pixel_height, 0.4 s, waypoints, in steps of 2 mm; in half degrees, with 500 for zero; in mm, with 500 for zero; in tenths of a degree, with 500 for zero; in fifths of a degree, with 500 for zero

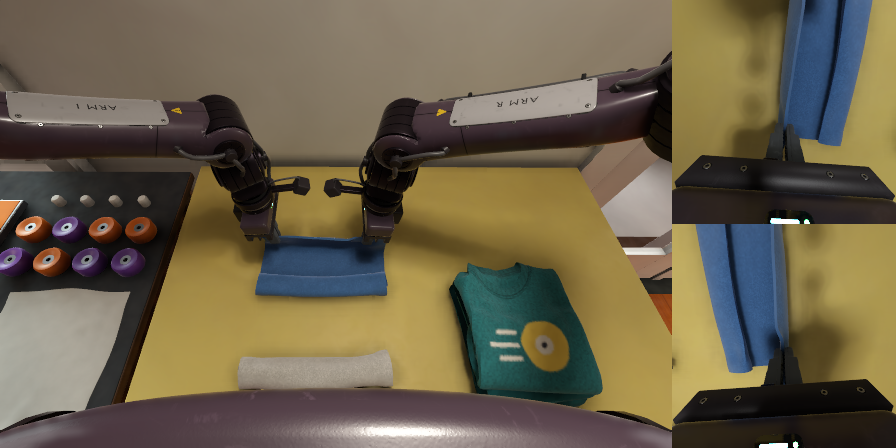R 66 574 349, -10 100 0, 0 0 100, 3. L -128 573 351, 11 99 0, 0 0 -100, 3. Base. Head 0 56. Camera 1417, 0 83 55, 100 0 0

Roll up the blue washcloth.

R368243439509500500497 L269242439509500500497 B500500500
